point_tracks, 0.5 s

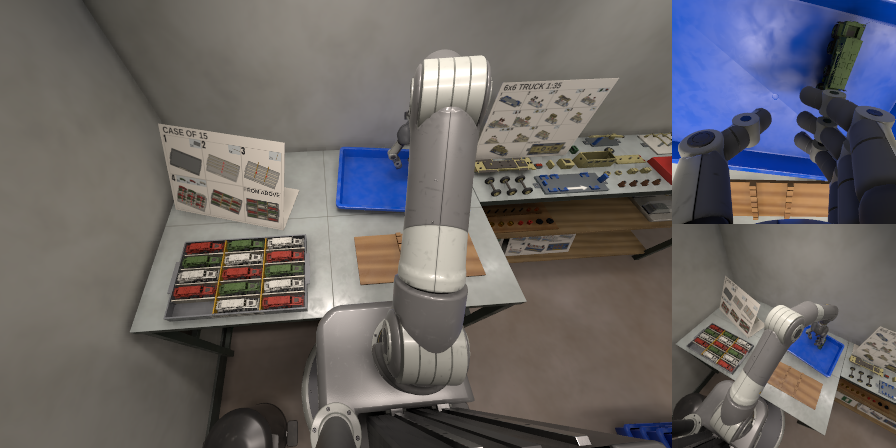R 260 -224 938, 1 55 84, 100 -7 3, 28, tips 0 -27 175, 30 26 178, 0 25 178, -30 25 178. Base. Head -5 57. Camera 770, 0 -54 -84
0: (413.1, 135.2, 0.838)
1: (398.7, 162.8, 0.938)
2: (411.7, 161.9, 0.939)
3: (0.000, -0.027, 0.175)
4: (0.030, 0.026, 0.178)
5: (0.000, 0.025, 0.178)
6: (-0.030, 0.025, 0.178)
base: (0.000, 0.000, 0.000)
head: (-0.080, 1.001)

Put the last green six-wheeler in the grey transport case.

0: (428.5, 127.3, 0.883)
1: (412.8, 153.8, 0.985)
2: (425.5, 154.0, 0.984)
4: (0.030, 0.025, 0.178)
